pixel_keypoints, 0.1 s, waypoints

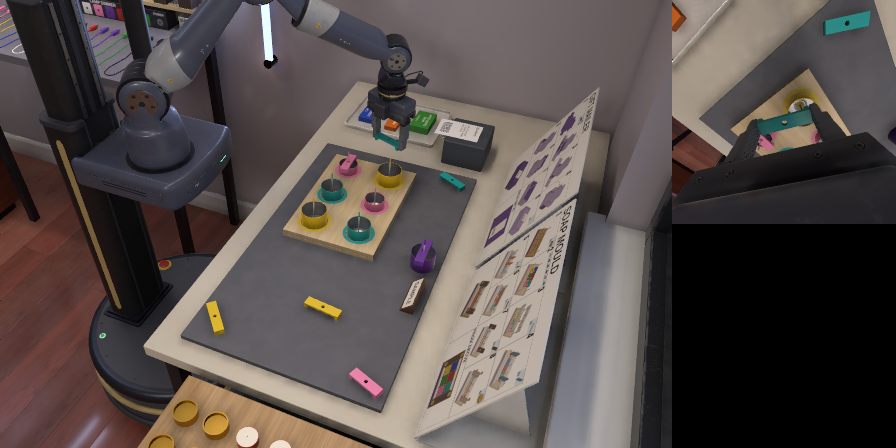R 131 -209 1489, 1 74 67, 72 46 -52, 71. Base. Camera 971, 0 -74 -67

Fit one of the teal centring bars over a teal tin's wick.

R544308485532361488551385484 B500499500
